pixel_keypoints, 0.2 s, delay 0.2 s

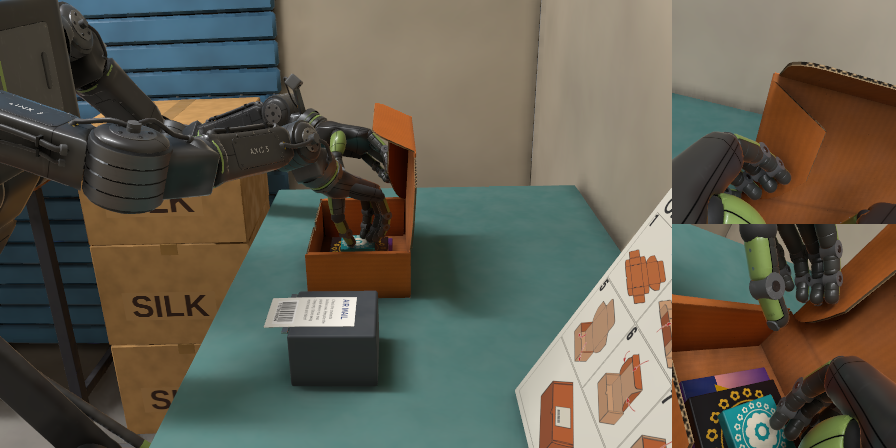R 38 20 1163, 13 90 41, 80 -34 49, 15, tips 15 32 125, 21 62 125, 4 62 125, -13 63 121, -27 65 109. L 55 -88 1212, 28 81 -51, -96 24 -15, 62, tips 15 -8 125, 21 -84 126, 4 -86 125, -13 -86 121, -28 -88 109. Base. Camera 1297, -5 -93 -38

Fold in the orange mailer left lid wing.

R511428502510532500530519504t501493501i500501500r500500500l500500500 L521355483524440482569421488t500500500i501499500m500500500r500500500 B500500500
